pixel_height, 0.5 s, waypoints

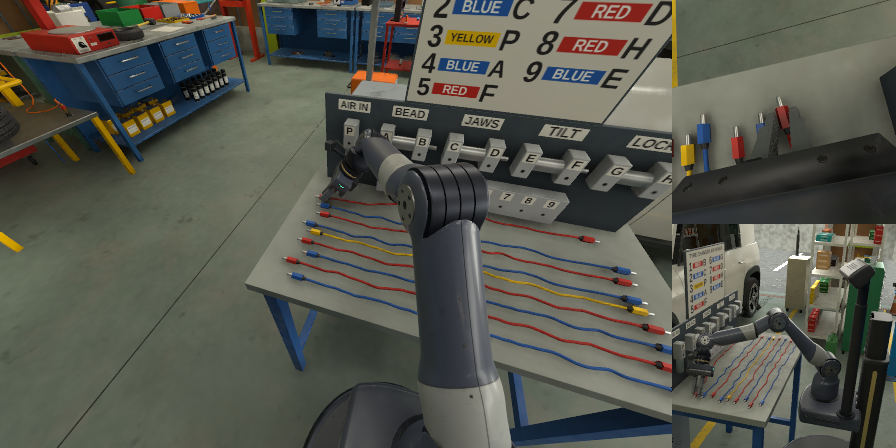R -33 508 606, -56 82 13, 22 0 98, 16. Base. Camera 531, 0 73 69, 100 0 0

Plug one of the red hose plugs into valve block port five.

R333173130500569500484 B500500500
